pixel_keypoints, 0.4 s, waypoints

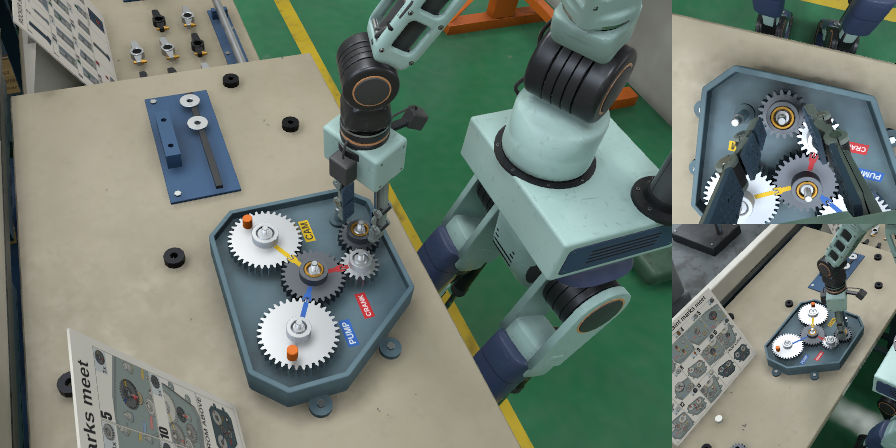R 38 -9 981, 1 59 81, 73 55 -41, 47. Base. Camera 828, 7 -65 -75

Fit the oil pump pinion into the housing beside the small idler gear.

R542439417522503425555541425
